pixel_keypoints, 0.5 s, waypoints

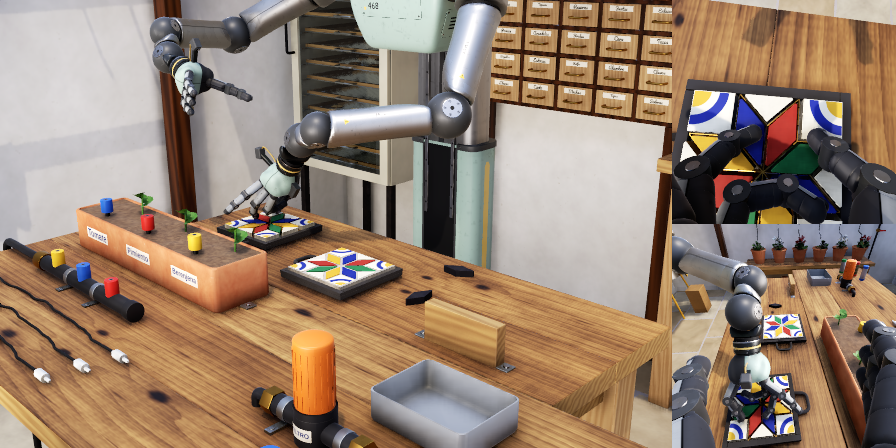R -267 -285 1891, 61 52 -60, -76 16 -63, 126, tips 0 -75 145, 23 74 147, 0 74 147, -23 74 147. L -166 -32 1975, -39 65 65, 70 -25 67, 39, tips 0 30 145, 23 -103 128, 0 -27 147, -23 22 98. Base. Camera 646, -2 -95 -32

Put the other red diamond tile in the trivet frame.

R356279500409309500355315500 L449413493439461492422469494t500499500i500500500m500500500r500500500 B500500500
